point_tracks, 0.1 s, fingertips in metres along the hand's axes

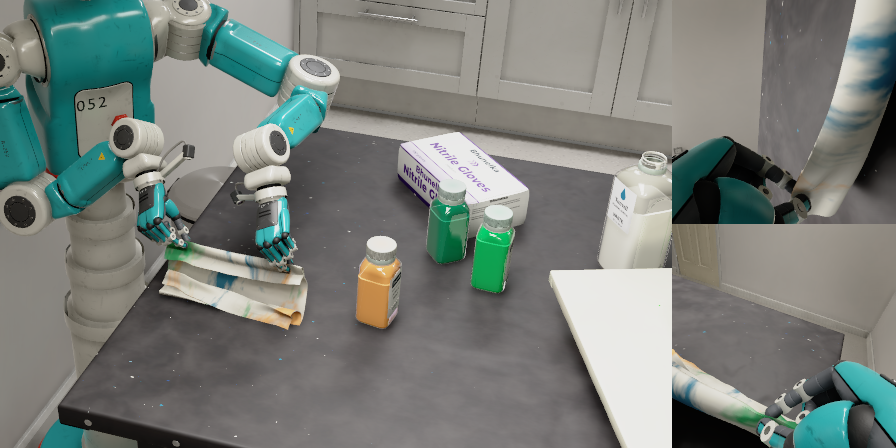R -215 25 1448, 61 73 31, -29 57 -77, 0, tips 10 25 81, 11 35 82, 4 29 44, -7 28 40, -14 27 36. L -66 57 1408, 47 78 40, 29 -57 77, 0, tips 10 -25 81, 11 -35 82, 5 -29 44, -6 -27 40, -14 -26 36. Camera 888, 3 -84 -54
0: (125.7, 177.4, 1.410)
1: (185.6, 236.8, 1.455)
2: (179.9, 245.0, 1.440)
3 thumb: (0.010, 0.025, 0.081)
4 index: (0.011, 0.035, 0.082)
5 middle: (0.004, 0.029, 0.044)
6 ring: (-0.007, 0.028, 0.040)
7 little: (-0.014, 0.027, 0.036)
10: (242.2, 194.8, 1.359)
11: (289.0, 260.1, 1.415)
12: (284.2, 268.9, 1.400)
13 thumb: (0.010, -0.025, 0.081)
14 index: (0.011, -0.035, 0.082)
15 middle: (0.005, -0.029, 0.044)
16 ring: (-0.006, -0.027, 0.040)
17 little: (-0.014, -0.026, 0.036)

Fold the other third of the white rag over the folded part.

0: (123.5, 157.6, 1.391)
1: (184.3, 218.4, 1.436)
2: (178.4, 226.5, 1.421)
3 thumb: (0.011, 0.028, 0.080)
4 index: (0.012, 0.032, 0.081)
10: (241.4, 174.5, 1.341)
11: (288.8, 241.5, 1.397)
12: (284.0, 250.2, 1.382)
13 thumb: (0.010, -0.028, 0.080)
14 index: (0.011, -0.033, 0.081)
15 middle: (0.004, -0.029, 0.044)
17 little: (-0.014, -0.026, 0.037)
